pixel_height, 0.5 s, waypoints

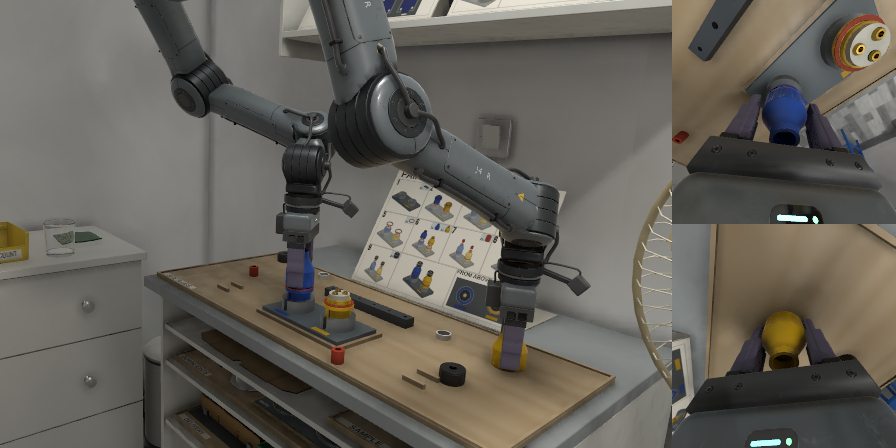R 299 369 853, 0 100 0, -25 0 -97, 53. L -51 309 1026, 0 100 0, -16 0 -99, 63. Base. Camera 398, 1 20 98, 100 -6 0

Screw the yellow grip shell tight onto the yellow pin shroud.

R508352029500500500490 L299274089500439500500 B500500500
